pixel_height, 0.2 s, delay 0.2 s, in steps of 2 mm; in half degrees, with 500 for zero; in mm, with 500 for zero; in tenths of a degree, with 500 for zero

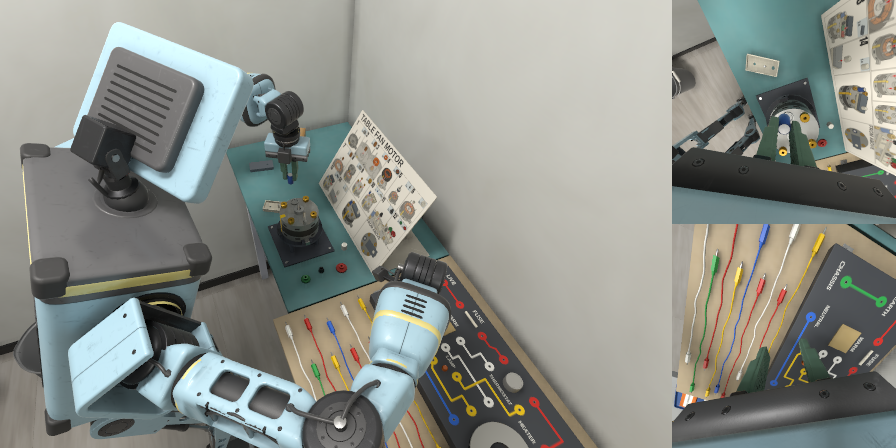R 167 782 388, 0 100 -1, 48 1 87, 42. L -109 735 832, 0 100 1, 99 0 -15, 16. Base. Camera 1794, 2 75 66, 100 -3 0

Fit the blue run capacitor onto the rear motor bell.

R403330506 L292187516500499500484 B500500500
